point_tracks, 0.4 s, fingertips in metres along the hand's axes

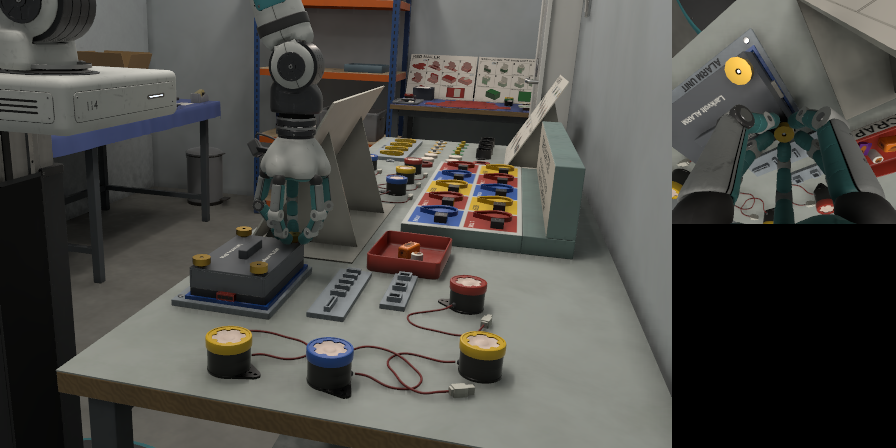R -65 13 1024, -3 96 27, 98 8 -15, 27, tips 0 -22 146, 20 -7 145, 13 17 146, -12 17 146, -20 -6 145. Base. Camera 1168, 4 -96 -28
0: (294.7, 154.4, 0.991)
1: (278.6, 229.9, 1.028)
2: (308.2, 232.3, 1.020)
3 thumb: (0.000, -0.022, 0.146)
4 index: (0.020, -0.007, 0.145)
5 middle: (0.013, 0.017, 0.146)
6 ring: (-0.012, 0.017, 0.146)
7 little: (-0.020, -0.006, 0.145)
base: (0.000, 0.000, 0.000)

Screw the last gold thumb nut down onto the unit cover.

0: (295.2, 154.3, 0.991)
1: (280.5, 233.4, 1.009)
2: (306.7, 228.5, 1.039)
4 index: (0.021, -0.008, 0.146)
5 middle: (0.013, 0.018, 0.146)
6 ring: (-0.014, 0.019, 0.147)
7 little: (-0.021, -0.007, 0.146)
